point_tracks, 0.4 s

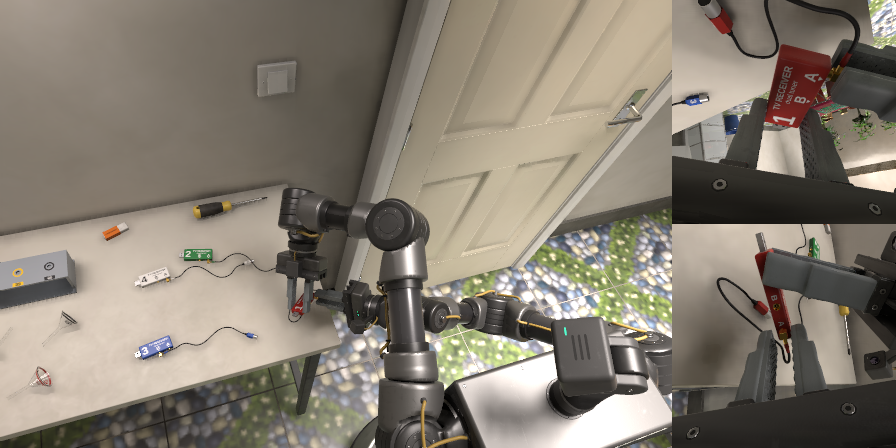R -35 175 1242, -90 -14 42, -13 -83 -54, 14. L -86 190 1213, -7 99 16, 90 13 -42, 29. Camera 1192, 11 -54 -83
0: (366.7, 306.8, 1.192)
1: (321.2, 301.9, 1.251)
2: (319.2, 291.1, 1.233)
10: (301.4, 254.2, 1.195)
11: (307.3, 306.6, 1.203)
12: (289.0, 302.4, 1.224)

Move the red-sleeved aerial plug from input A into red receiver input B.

0: (366.5, 307.2, 1.191)
1: (320.8, 299.9, 1.248)
2: (319.6, 293.2, 1.237)
10: (301.5, 254.2, 1.194)
11: (301.9, 305.4, 1.209)
12: (294.4, 303.6, 1.217)
